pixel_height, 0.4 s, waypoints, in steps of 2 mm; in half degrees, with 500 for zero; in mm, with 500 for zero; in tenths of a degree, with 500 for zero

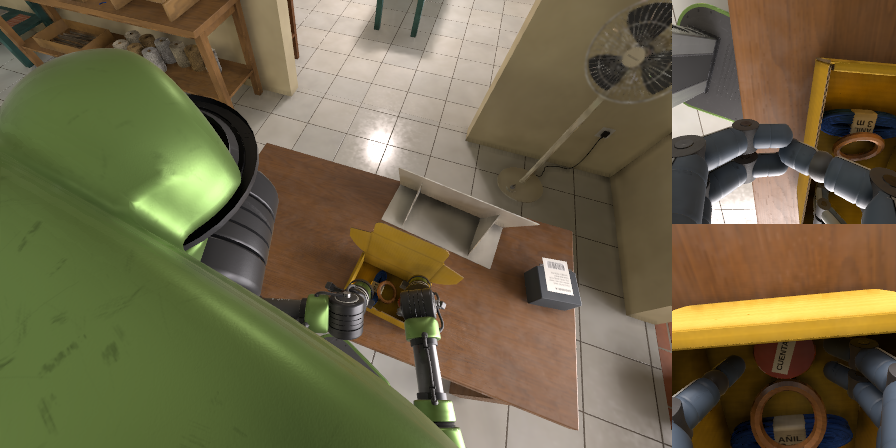R 229 906 219, 0 100 0, -45 0 -89, 60, tips 0 -39 146, 12 38 146, -12 38 146. L 54 814 176, 0 100 0, 46 0 89, 0, tips 0 6 129, 12 -3 130, -12 -3 131. Base. Camera 1725, 0 88 48, 100 0 0

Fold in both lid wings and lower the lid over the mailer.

R412297457500500500501t500501500i500500500m500501500 L354307459t500499500i500500500m500500500 B500500500
